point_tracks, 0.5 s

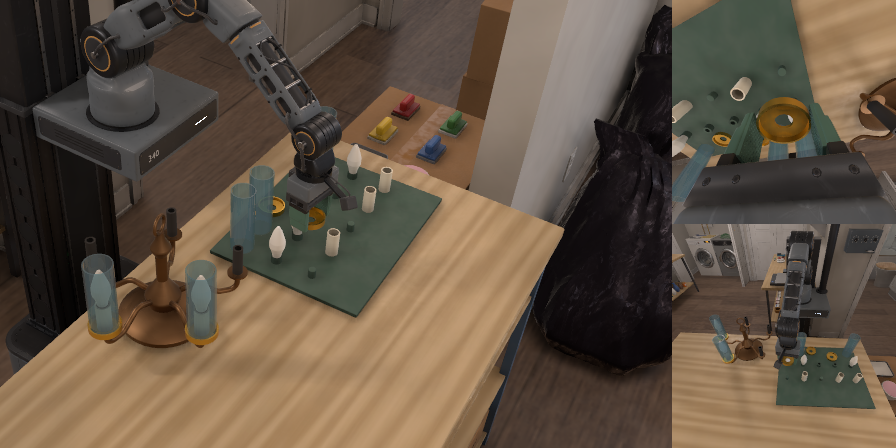R -51 -18 1714, -8 76 64, -60 48 -64, 58. Base. Camera 1259, 9 -76 -64
0: (313.2, 164.6, 1.637)
1: (321.3, 204.6, 1.739)
2: (296.7, 223.3, 1.689)
base: (0.000, 0.000, 0.000)

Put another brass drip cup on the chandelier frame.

0: (258.6, 169.9, 1.565)
1: (272.3, 214.0, 1.662)
2: (240.8, 228.0, 1.623)
